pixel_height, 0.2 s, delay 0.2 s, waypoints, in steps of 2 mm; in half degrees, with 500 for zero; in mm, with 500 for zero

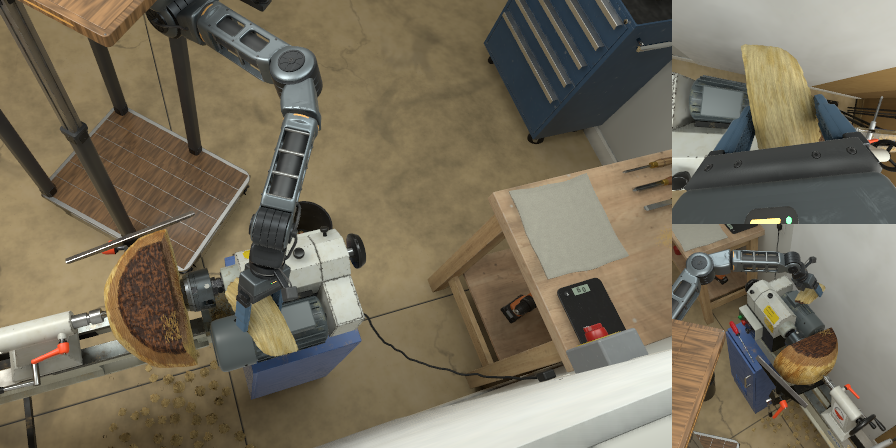R 10 1113 274, -5 85 -52, -74 -39 -55, 82. Camera 2394, 14 91 40, 99 -15 0

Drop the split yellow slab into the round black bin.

R319309631486456522490
